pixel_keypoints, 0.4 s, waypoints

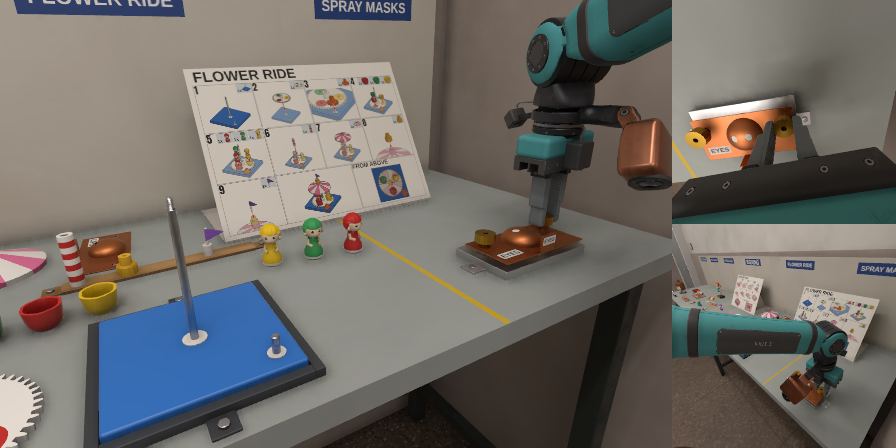R 310 -14 617, 3 93 36, 85 -22 49, 24. Camera 263, -3 -93 -36

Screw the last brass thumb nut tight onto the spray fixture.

R717363503689488507720479499
